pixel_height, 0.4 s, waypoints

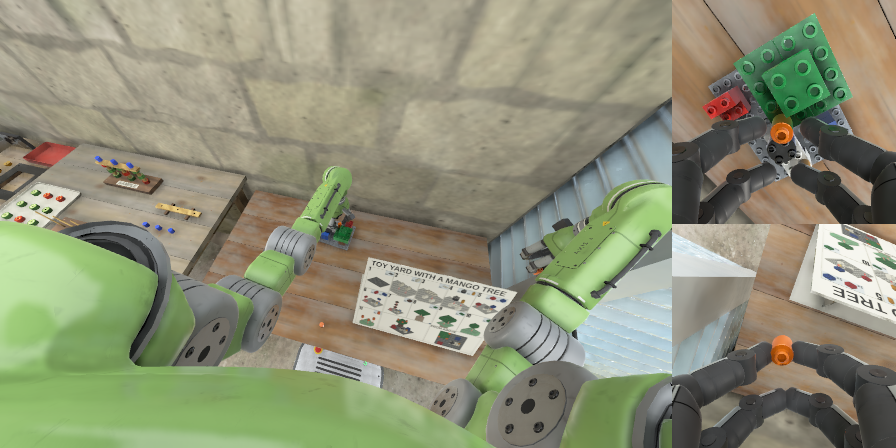R 526 559 229, 0 100 0, -99 0 -11, 9, tips 18 -13 145, 18 12 146, -18 6 143, -18 -4 143. L 3 787 507, 0 100 0, -78 0 -63, 23, tips 19 18 147, 18 -20 147, -18 -13 145, -18 13 145. Base. Camera 896, 0 85 53, 100 0 0

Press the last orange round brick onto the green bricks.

R517259326500492500491t500527485i500464477m500471482r500528481 L336218140500500500514t500508500i500494500m500487502r500513502 B500500500
